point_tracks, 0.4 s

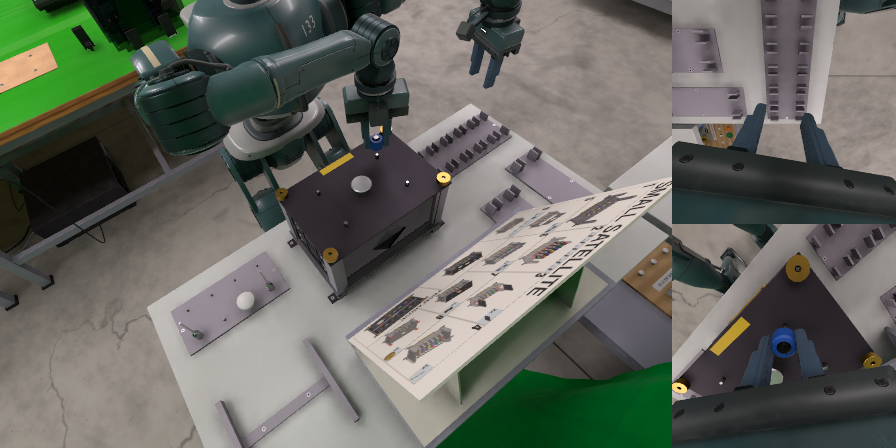R 80 -168 727, 10 53 84, 99 -13 -4, 27. L 314 -320 782, 11 53 84, -37 -76 52, 42. Base. Camera 763, -11 -53 -84
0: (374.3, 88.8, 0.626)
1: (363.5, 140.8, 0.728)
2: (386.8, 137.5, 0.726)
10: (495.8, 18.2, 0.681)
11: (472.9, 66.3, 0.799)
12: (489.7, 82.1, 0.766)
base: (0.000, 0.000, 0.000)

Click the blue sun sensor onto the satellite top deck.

0: (374.9, 95.2, 0.638)
1: (371.0, 144.5, 0.740)
2: (380.8, 143.1, 0.739)
10: (495.8, 18.3, 0.682)
11: (472.8, 66.3, 0.799)
12: (489.6, 82.1, 0.767)
